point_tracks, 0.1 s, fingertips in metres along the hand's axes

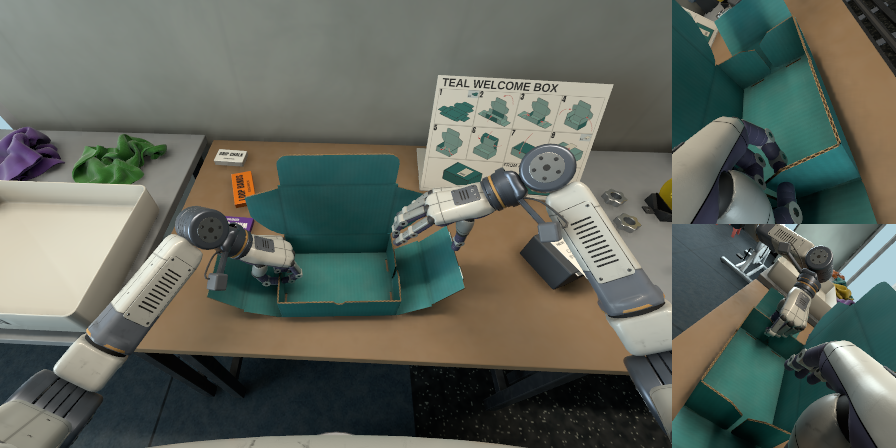R 173 34 602, -21 60 77, -98 -13 -16, 96, tips 15 -12 123, 21 106 124, 4 106 125, -13 106 122, -28 103 103. L -119 126 696, 3 66 75, -97 19 -13, 0, tips 20 -39 105, 21 -54 106, 6 -45 63, -10 -43 56, -21 -41 50. Base. Head 0 52. Camera 666, 0 -62 -79
0: (458.9, 199.0, 0.510)
1: (454.8, 244.6, 0.612)
2: (397.6, 237.0, 0.593)
3 thumb: (0.015, -0.012, 0.123)
4 index: (0.021, 0.106, 0.124)
5 middle: (0.004, 0.106, 0.125)
6 ring: (-0.013, 0.106, 0.122)
7 little: (-0.028, 0.103, 0.103)
10: (270.7, 247.2, 0.607)
11: (276.1, 281.5, 0.695)
12: (285.2, 279.5, 0.698)
13 thumb: (0.020, -0.039, 0.105)
14 index: (0.021, -0.054, 0.106)
15 middle: (0.006, -0.045, 0.063)
16 ring: (-0.010, -0.043, 0.056)
17 little: (-0.021, -0.041, 0.050)
base: (0.000, 0.000, 0.000)
head: (0.000, 0.907)

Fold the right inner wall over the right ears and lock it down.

0: (470.3, 198.0, 0.514)
1: (464.4, 243.5, 0.616)
2: (407.9, 235.9, 0.597)
3 thumb: (0.015, -0.010, 0.124)
4 index: (0.021, 0.103, 0.125)
5 middle: (0.004, 0.103, 0.125)
6 ring: (-0.013, 0.104, 0.122)
7 little: (-0.029, 0.103, 0.103)
10: (271.2, 248.9, 0.614)
11: (276.1, 283.8, 0.700)
12: (285.1, 281.8, 0.703)
13 thumb: (0.023, -0.049, 0.101)
14 index: (0.021, -0.045, 0.101)
17 little: (-0.021, -0.041, 0.051)
